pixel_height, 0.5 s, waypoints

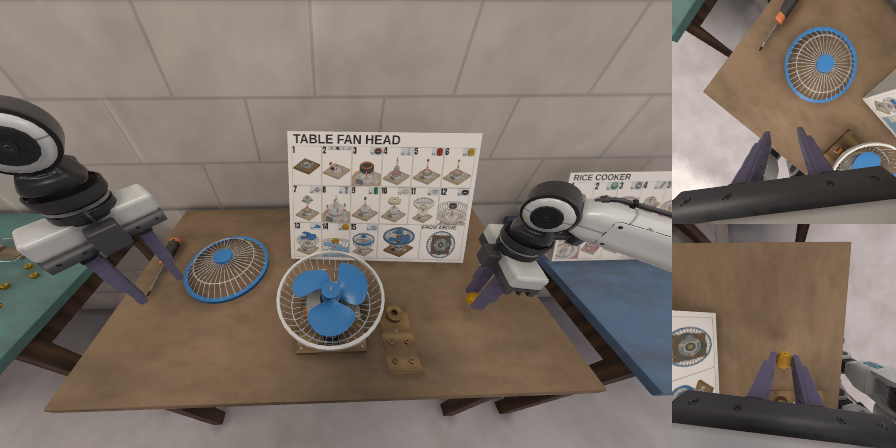R 315 463 257, 1 100 0, -12 0 -99, 28. L -312 343 216, 0 100 0, 62 0 78, 48. Base. Camera 572, 0 68 73, 100 0 0

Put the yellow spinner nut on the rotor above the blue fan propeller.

R427289145500416501490 L157283229 B500500500
